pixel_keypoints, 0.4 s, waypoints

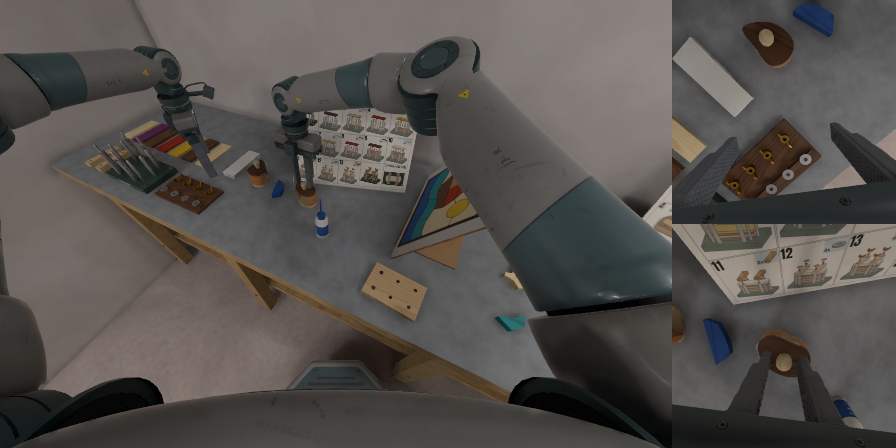R -105 -139 729, 0 62 79, 89 35 -28, 36. L -407 -200 715, 0 61 79, 47 70 -54, 125. Base. Head 0 52. Camera 579, 0 -62 -79

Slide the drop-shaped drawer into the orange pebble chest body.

R463395520461437518474445518 L353351500 B500500500
